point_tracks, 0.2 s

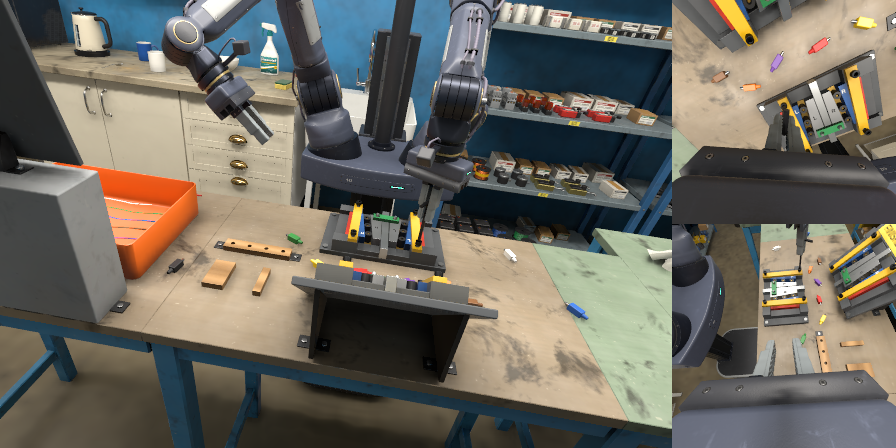R -147 -184 788, 63 71 33, -13 51 -85, 24. L 178 -22 752, -9 84 53, -78 -40 49, 6. Base. Camera 487, 10 -85 -52
0: (221.5, 86.3, 0.748)
1: (266.7, 130.8, 0.806)
2: (260.6, 137.4, 0.769)
10: (439.9, 155.1, 0.688)
11: (419.5, 209.6, 0.758)
12: (431.1, 214.5, 0.745)
base: (0.000, 0.000, 0.000)

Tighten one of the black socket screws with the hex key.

0: (221.6, 86.2, 0.748)
1: (266.7, 130.7, 0.806)
2: (260.6, 137.3, 0.769)
10: (439.6, 156.5, 0.689)
11: (420.4, 211.2, 0.758)
12: (429.6, 215.2, 0.748)
